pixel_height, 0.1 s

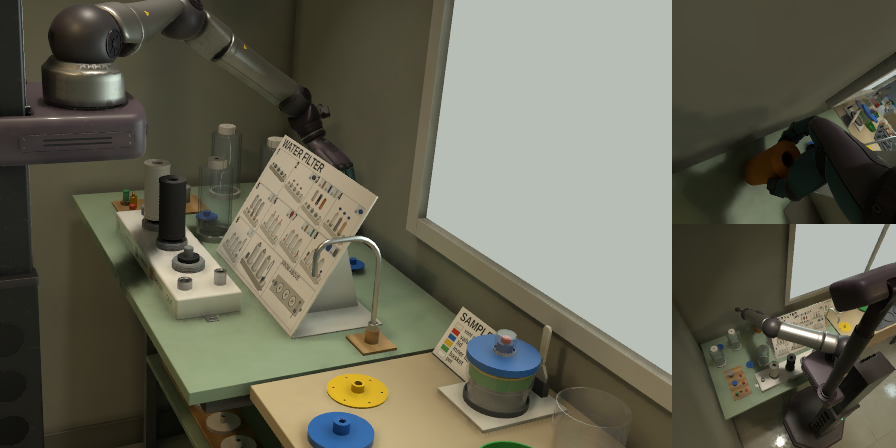R 49 636 1892, 0 100 0, 88 0 -47, 49, tips 15 12 124, 24 76 125, 6 76 125, -10 40 65, -21 39 59. Base. Camera 744, 3 35 94, 100 -8 0

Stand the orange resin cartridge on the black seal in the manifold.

R333193109500500500483t501522497i499491498m500489497r500500497l501500497 B500500500
